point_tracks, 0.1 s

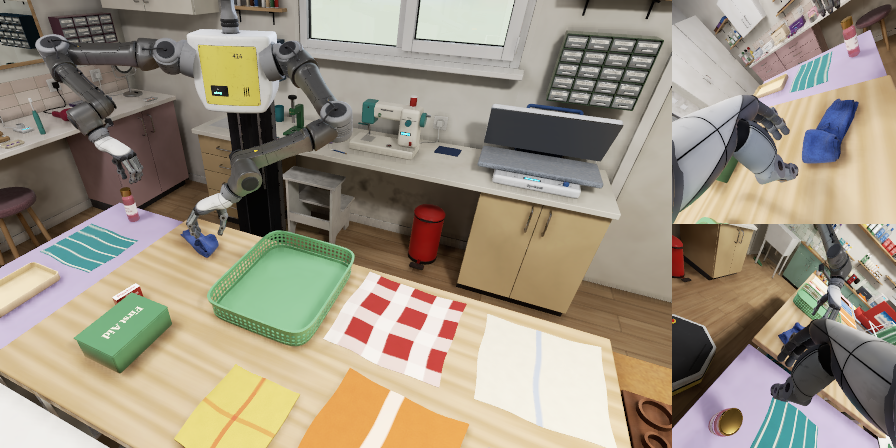R -728 -169 1364, -1 84 55, 94 19 -27, 37, tips 14 24 134, 25 77 135, 7 78 135, -11 78 131. L -400 21 1216, -16 84 52, 97 3 25, 49, tips 13 -18 134, 25 -84 135, 7 -84 135, -11 -84 131. Base. Camera 1658, 2 -83 -55
0: (119.6, 143.2, 1.298)
1: (123.1, 174.1, 1.372)
2: (136.0, 176.7, 1.357)
3: (0.014, 0.024, 0.134)
4: (0.025, 0.077, 0.135)
5: (0.007, 0.078, 0.135)
6: (-0.011, 0.078, 0.131)
10: (207.8, 196.3, 1.154)
11: (219.8, 229.9, 1.225)
12: (196.7, 229.4, 1.207)
13: (0.013, -0.018, 0.134)
14: (0.025, -0.084, 0.135)
15: (0.007, -0.084, 0.135)
16: (-0.011, -0.084, 0.131)
base: (0.000, 0.000, 0.000)

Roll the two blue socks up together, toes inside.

0: (119.6, 143.2, 1.298)
1: (123.1, 174.1, 1.372)
2: (136.0, 176.7, 1.356)
10: (207.8, 196.3, 1.154)
11: (219.8, 229.9, 1.225)
12: (196.8, 229.3, 1.208)
13: (0.014, -0.021, 0.134)
15: (0.007, -0.083, 0.135)
16: (-0.011, -0.083, 0.131)
